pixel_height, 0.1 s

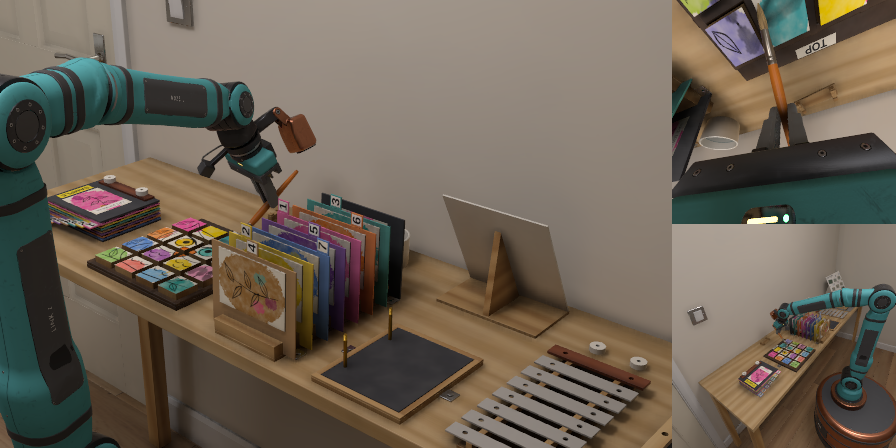R -128 714 1743, 32 91 26, -63 -1 78, 12. Camera 817, 0 40 92, 100 0 0

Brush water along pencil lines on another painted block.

R250203104500500500488
